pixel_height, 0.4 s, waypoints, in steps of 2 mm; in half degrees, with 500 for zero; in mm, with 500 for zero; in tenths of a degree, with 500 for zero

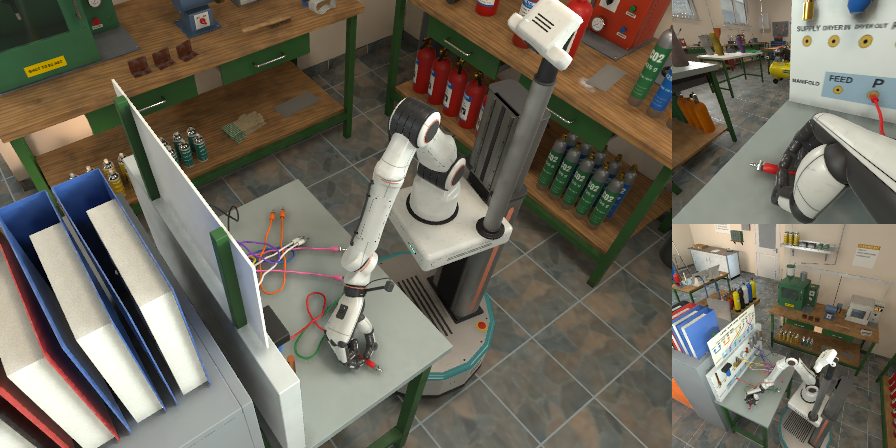R 99 1410 673, 39 83 -40, -72 0 -70, 0, tips 25 52 155, 27 74 157, 9 62 105, -14 57 93, -31 56 84. Base. Camera 1409, 1 77 64, 100 -1 0

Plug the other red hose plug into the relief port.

R363361000t500509497i501493496m500500492r500500493l501502494
